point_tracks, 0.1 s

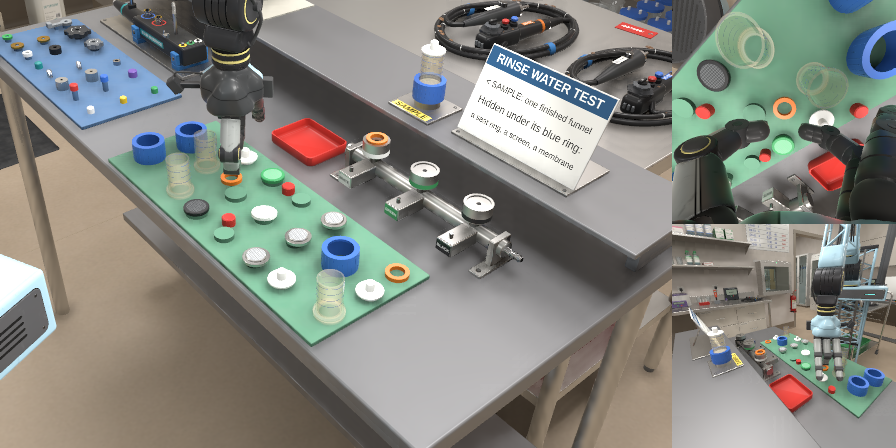R -170 -113 1330, -4 79 61, 0 -61 79, 35, tips 0 -30 158, 30 122 160, 0 28 160, -30 124 158. Camera 1626, 4 -80 -60
0: (231.8, 93.5, 1.257)
1: (233.1, 165.4, 1.309)
2: (236.5, 147.7, 1.352)
3: (0.000, -0.030, 0.158)
4: (0.030, 0.122, 0.160)
5: (0.000, 0.028, 0.160)
6: (-0.030, 0.124, 0.158)

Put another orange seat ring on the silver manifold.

0: (227.6, 98.5, 1.264)
1: (228.3, 169.7, 1.316)
2: (232.6, 151.9, 1.360)
3: (0.000, -0.029, 0.158)
4: (0.030, 0.126, 0.155)
6: (-0.030, 0.126, 0.157)
